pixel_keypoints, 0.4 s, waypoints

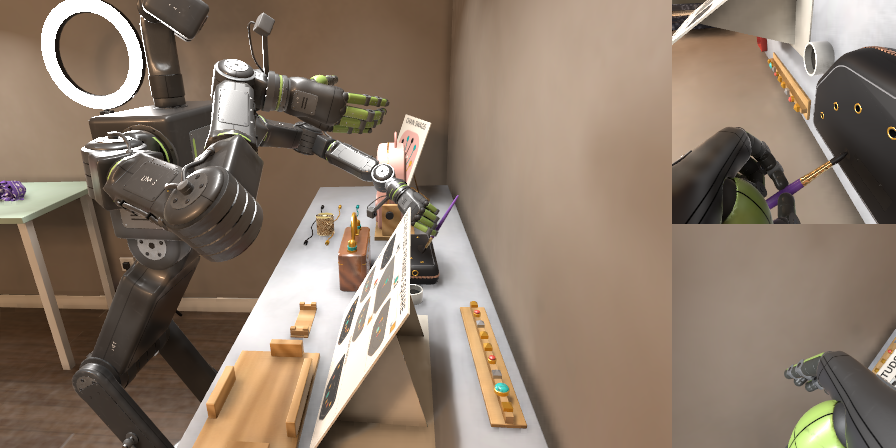R 38 -237 824, 63 -29 72, 73 53 -43, 96, tips 15 -12 123, 21 106 124, 4 106 125, -13 107 122, -28 104 102. L 276 22 1218, 83 55 6, 15 -33 93, 0, tips 18 -36 106, 19 -54 108, 7 -45 63, -10 -43 56, -22 -42 51. Base. Camera 577, -5 -94 -35

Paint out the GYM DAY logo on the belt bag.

R476312501496284501544323501 L563472510t501491496i502510493m500500500r499500500l500500500 B500500500
